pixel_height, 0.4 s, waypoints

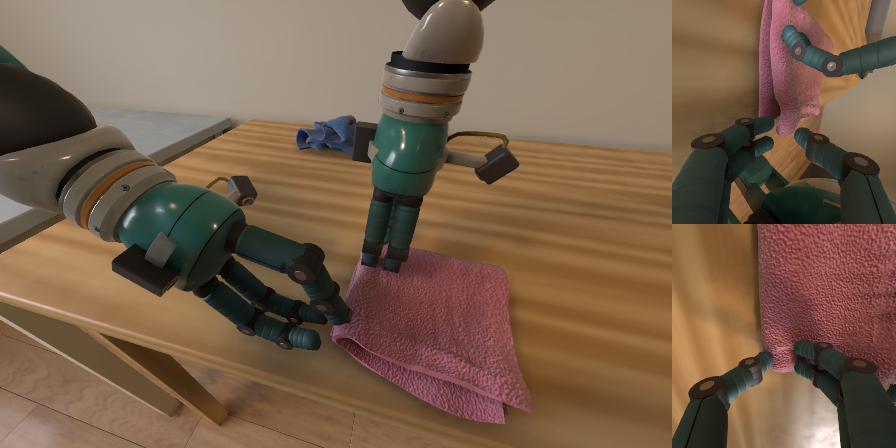R 55 194 201, -5 100 3, -25 1 -97, 20, tips 0 -19 146, 12 18 146, -12 18 147. L -14 181 103, 79 57 -21, 56 -82 -14, 20, tips 0 19 146, 12 -18 146, -12 -18 147. Base. Head 14 39. Camera 230, 0 63 78, 100 0 0

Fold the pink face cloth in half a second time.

R382244035500500500501t500499500i500500501m500501500 L314315049500500500500t500500500i500500500m500500500 B500500500 E500500
